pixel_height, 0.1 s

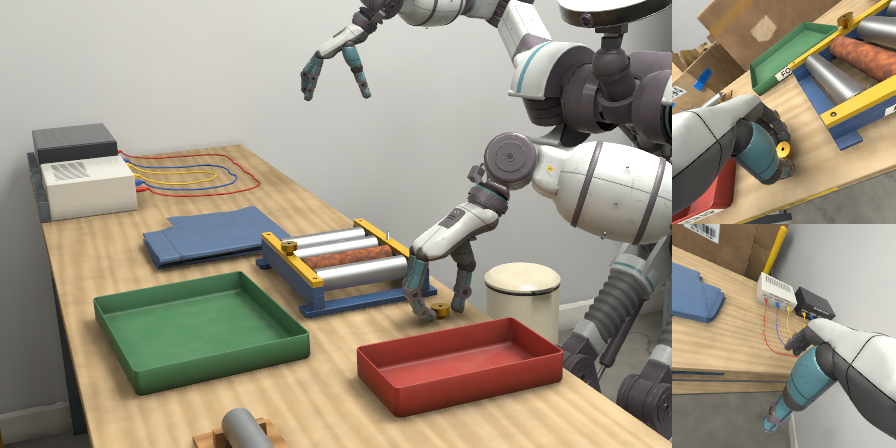R -12 339 2268, 0 100 0, -100 0 10, 119, tips 21 -14 152, 30 130 154, 6 130 155. L 146 552 1377, 1 100 -1, 91 0 41, 37, tips 21 -31 153, 34 -88 154, 9 -88 154. Base. Camera 575, -1 29 96, 100 4 0

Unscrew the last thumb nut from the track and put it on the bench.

Rt500500500 L441301028500500500502t500503500i500501500m500500500 B500500500
